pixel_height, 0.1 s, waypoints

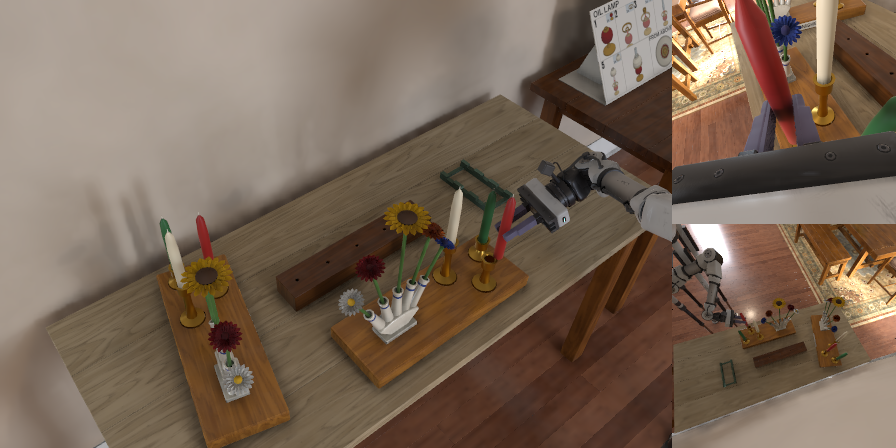R 347 986 935, -83 42 -37, -40 0 91, 20. Base. Camera 1202, -1 72 70, 100 1 0

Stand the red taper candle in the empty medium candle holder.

R496231208501500499480 B500500500
